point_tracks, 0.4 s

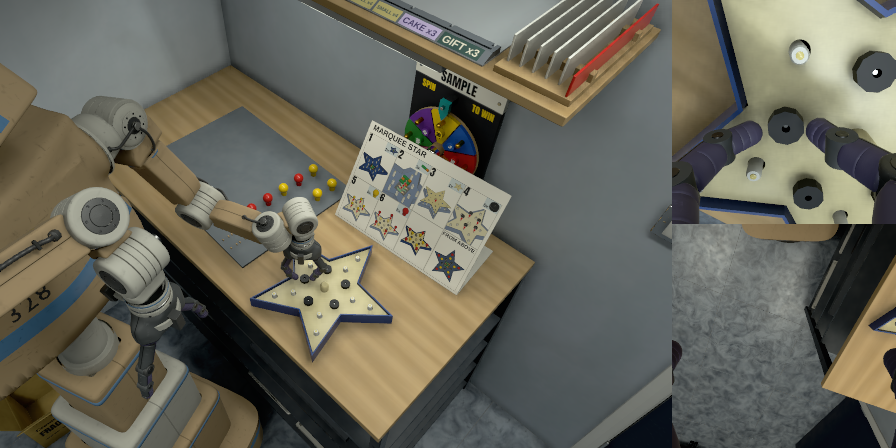R -253 197 811, -1 64 77, 41 -70 59, 126, tips 0 -74 146, 0 74 147. L -82 133 1319, -1 63 77, 100 5 -3, 28, tips 0 22 146, 0 -22 147. Base. Camera 1158, 1 -64 -77
0: (155.5, 309.1, 0.719)
1: (146.1, 388.8, 0.769)
2: (200.8, 310.6, 0.854)
3: (0.000, -0.074, 0.146)
4: (0.000, 0.074, 0.147)
10: (301.1, 246.9, 1.226)
11: (312.2, 275.4, 1.318)
12: (293.7, 274.4, 1.319)
13: (0.000, 0.022, 0.146)
14: (0.000, -0.022, 0.147)
base: (0.000, 0.000, 0.000)

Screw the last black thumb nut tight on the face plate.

0: (155.4, 309.1, 0.719)
1: (146.0, 388.8, 0.769)
2: (200.8, 310.6, 0.854)
10: (301.4, 248.4, 1.231)
11: (310.7, 276.6, 1.323)
12: (295.7, 275.7, 1.324)
13: (0.000, 0.017, 0.146)
14: (0.000, -0.017, 0.147)
